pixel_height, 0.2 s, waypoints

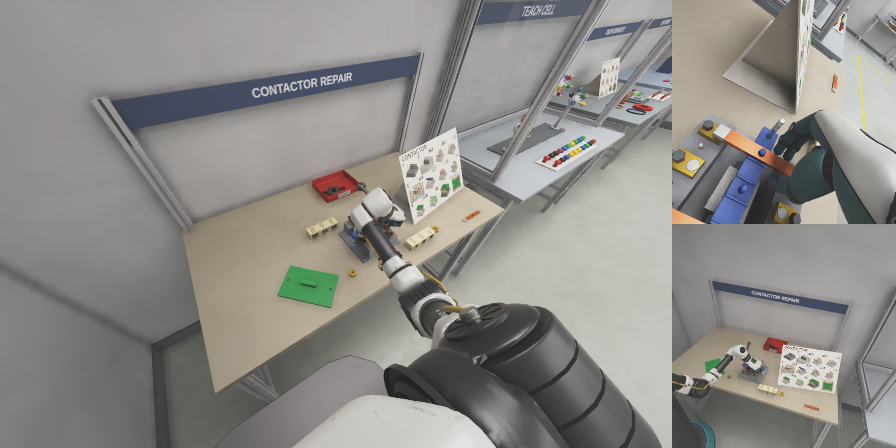R 188 626 598, -7 99 10, 83 1 56, 20, tips 15 29 124, 23 64 125, 6 64 125, -10 41 63, -22 39 56. Base. Head -32 46. Camera 709, 0 72 69, 100 0 0

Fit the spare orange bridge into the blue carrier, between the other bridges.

R384221097t499500500i500500500m500499500r500500501l501499503 B500500500
